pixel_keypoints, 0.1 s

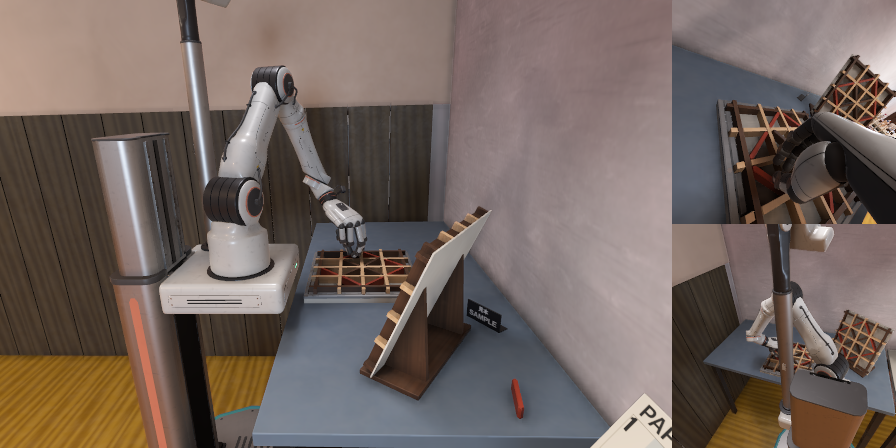R 60 97 1360, 9 97 24, 68 12 -72, 8, tips 21 54 175, 34 83 178, 9 84 178, -14 57 93, -30 56 84. Base. Camera 554, -3 -96 -29

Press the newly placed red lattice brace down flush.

R513491500511537503520540494t500486503i500503500m500503499r500500499l500500499 B500500500
